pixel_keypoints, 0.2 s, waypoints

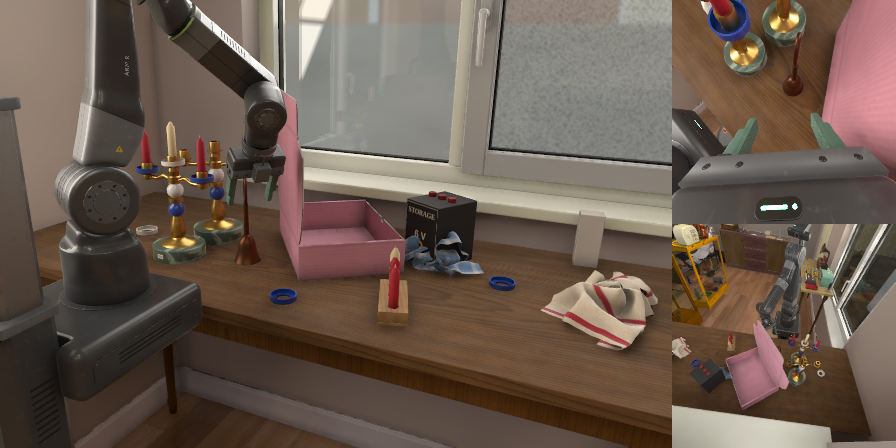R -186 -60 1207, -24 71 67, 88 -13 45, 76. Base. Camera 1373, 2 -95 -31

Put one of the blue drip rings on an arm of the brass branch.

R425428475396491486440485479 B500500500
